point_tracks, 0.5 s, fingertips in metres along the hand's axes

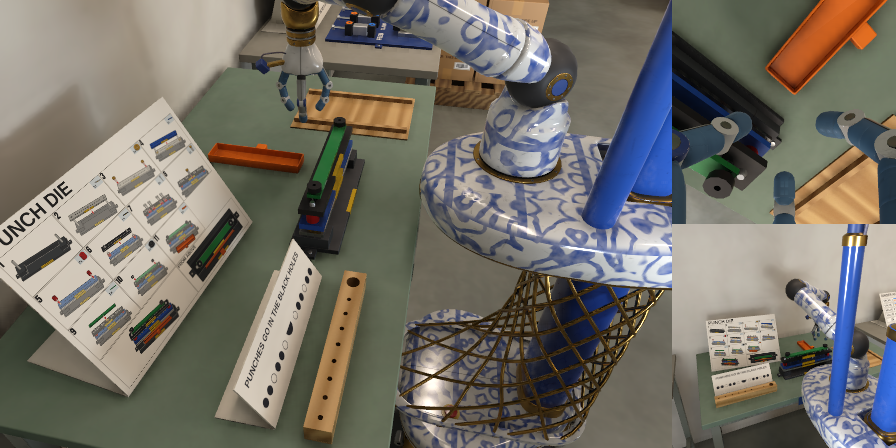R -70 -257 1140, 0 77 64, 2 -64 77, 56, tips 0 -36 147, 31 18 147, -31 18 146. Base. Camera 1530, 0 -75 -66
0: (300.9, 54.5, 1.064)
1: (302.2, 115.6, 1.111)
2: (304.4, 99.8, 1.169)
3 thumb: (0.000, -0.036, 0.147)
4 index: (0.031, 0.018, 0.147)
5 middle: (-0.031, 0.018, 0.146)
base: (0.000, 0.000, 0.000)

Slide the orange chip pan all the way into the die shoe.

0: (287.9, 60.8, 1.086)
1: (301.6, 118.4, 1.140)
2: (280.5, 106.9, 1.183)
5 middle: (-0.032, 0.019, 0.146)
